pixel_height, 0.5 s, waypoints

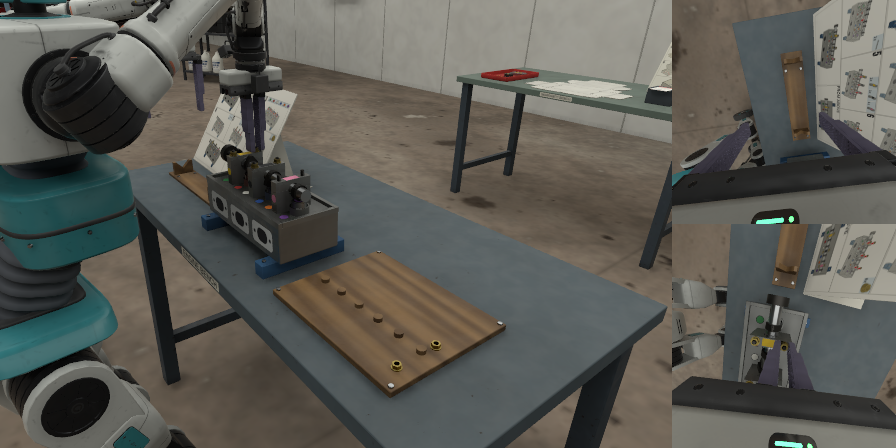R -179 326 1095, 0 100 0, 77 0 64, 14. L -409 289 1278, 0 100 0, 80 0 59, 128. Base. Camera 504, 0 43 90, 100 -1 0

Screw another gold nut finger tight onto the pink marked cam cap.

R254142182500500500515 L174108215500500500500
